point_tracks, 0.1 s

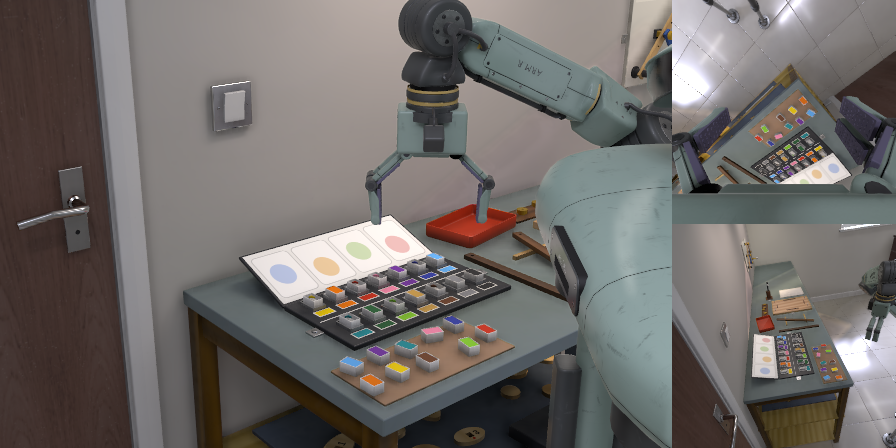R 118 -5 1117, 1 94 34, -100 -2 7, 120. Base. Camera 685, -1 -94 -34
0: (430.5, 127.5, 1.076)
1: (482.7, 220.2, 1.112)
2: (372.8, 218.1, 1.122)
base: (0.000, 0.000, 0.000)

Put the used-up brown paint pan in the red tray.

0: (430.7, 127.4, 1.076)
1: (482.9, 220.2, 1.112)
2: (373.0, 218.0, 1.122)
base: (0.031, -0.040, 0.053)
